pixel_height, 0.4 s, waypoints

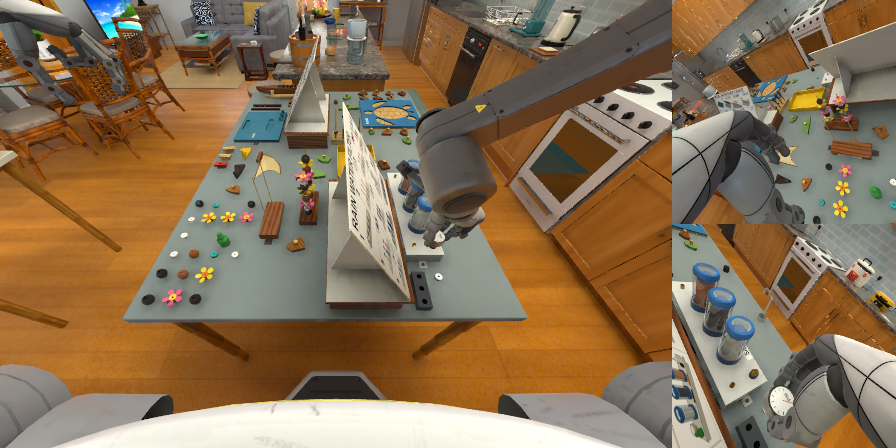R 224 398 296, -8 100 -1, 87 8 49, 32, tips 15 26 134, 26 74 135, 6 75 135, -11 47 60. L -450 162 454, 0 100 0, -70 0 -71, 62, tips 12 -12 134, 26 -90 135, 6 -90 135, -11 -43 71. Base. Head 0 50. Camera 593, 0 77 64, 100 0 0

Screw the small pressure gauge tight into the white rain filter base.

R421233125500500501486t502518495i498490497m500491497r500499500 L092089432500500500501t500500500i500500500m500500500r500500500
